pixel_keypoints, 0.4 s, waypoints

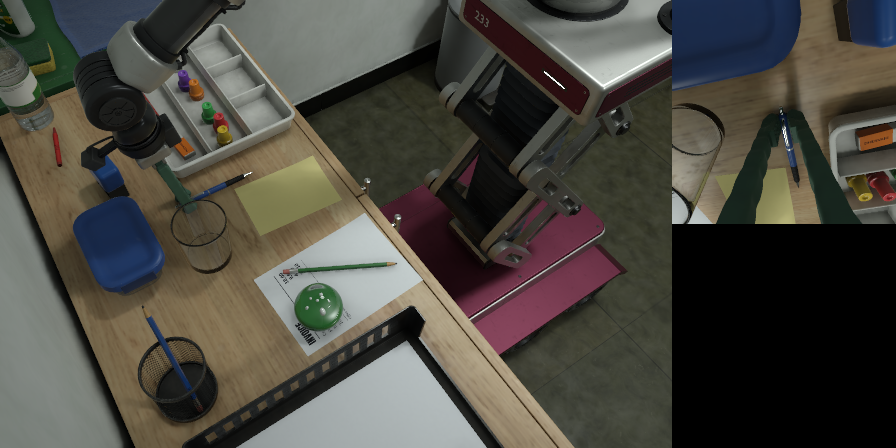R -246 -41 959, 13 47 87, -54 -71 46, 8. Camera 799, 0 -55 -84

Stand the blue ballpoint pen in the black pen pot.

R312345418342429427336417424
